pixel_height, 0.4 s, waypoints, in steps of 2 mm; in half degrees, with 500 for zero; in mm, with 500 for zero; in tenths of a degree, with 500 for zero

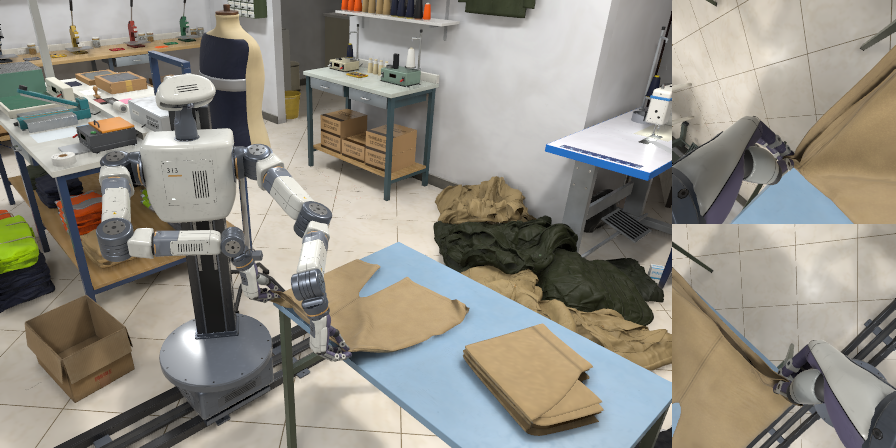R -185 947 1370, 68 58 45, -29 78 -56, 0, tips 16 41 126, 23 53 127, 4 49 125, -13 47 122, -28 49 110. L 20 949 1108, 77 63 14, 52 -73 44, 0, tips 16 -42 124, 22 -53 126, 6 -51 128, -13 -47 122, -28 -49 109. Base. Camera 1725, 0 46 89, 100 0 0

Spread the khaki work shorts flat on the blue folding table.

R274301372505500501500t504539479i495476489m501490495r500501500 L341360372498502500500t504468482i496524489m499514492r500500500l500500500 B500501500
